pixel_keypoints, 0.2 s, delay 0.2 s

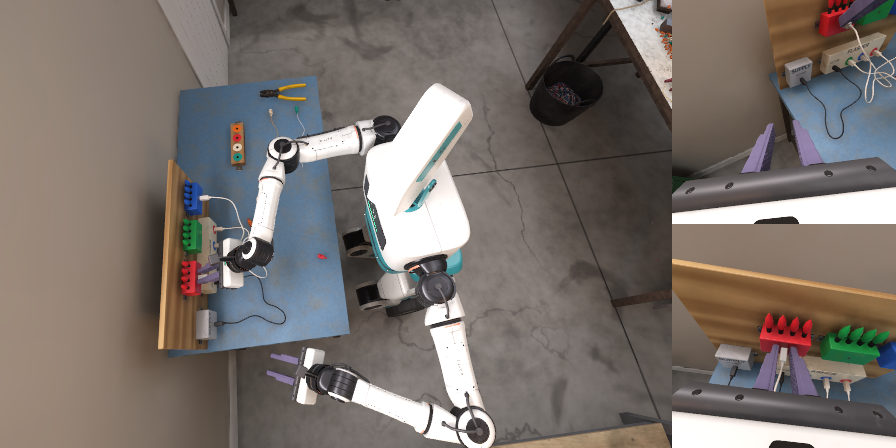R -388 152 1002, -75 32 58, -12 -93 35, 20. L -176 402 978, -74 9 66, 19 -92 34, 34. Base. Camera 1949, -2 -35 -94

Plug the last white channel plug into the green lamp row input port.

R392559488368588487368560492 L465714501440686502435716502 B500500500
